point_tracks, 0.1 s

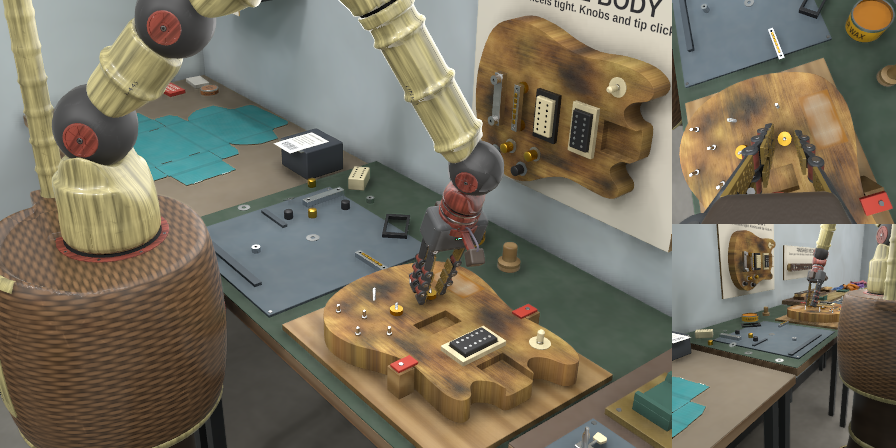R 163 105 1456, -16 68 72, 94 -13 33, 31. Base. Camera 1695, -2 -88 -47
0: (448.0, 237.8, 1.370)
1: (416.8, 286.8, 1.448)
2: (443.5, 282.4, 1.465)
base: (0.000, 0.000, 0.000)

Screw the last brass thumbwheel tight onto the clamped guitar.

0: (441.7, 231.1, 1.382)
1: (416.2, 287.0, 1.450)
2: (443.0, 282.1, 1.465)
